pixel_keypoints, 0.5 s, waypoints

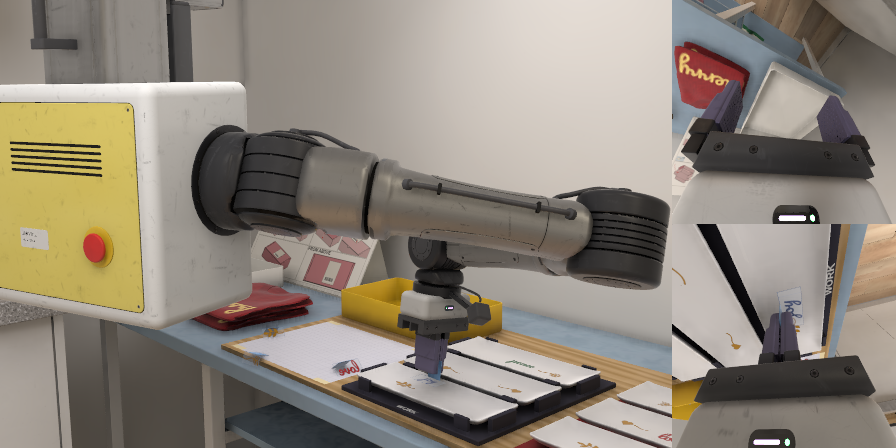R 136 202 1241, -9 99 8, -77 -2 -64, 0. L -440 -38 1665, 1 99 17, -85 -8 53, 94. Base. Camera 475, -1 -99 -17

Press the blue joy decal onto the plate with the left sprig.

R605599494602720495591722493 L271378500255467500296473500 B500500500
